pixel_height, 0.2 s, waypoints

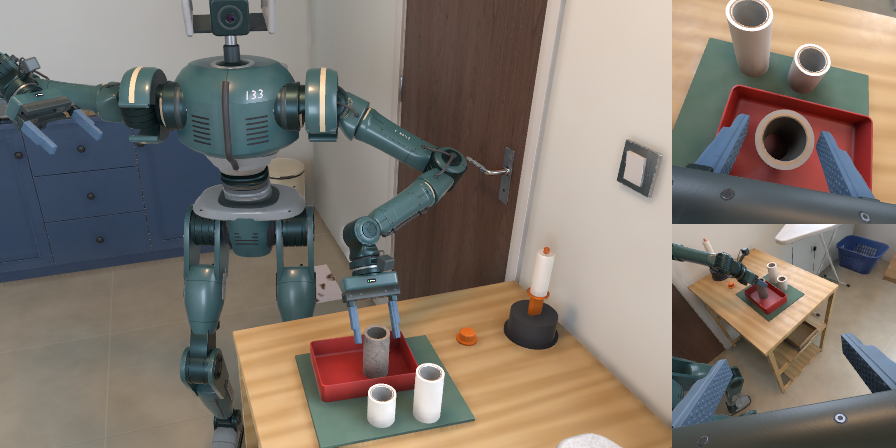R -517 401 1130, 75 56 -37, -38 -10 -92, 110. L 82 752 963, 14 77 -62, -97 0 -22, 68. Base. Camera 859, 0 46 89, 100 0 0

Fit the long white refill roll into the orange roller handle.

R073139457 L382324137499493500500 B500500500
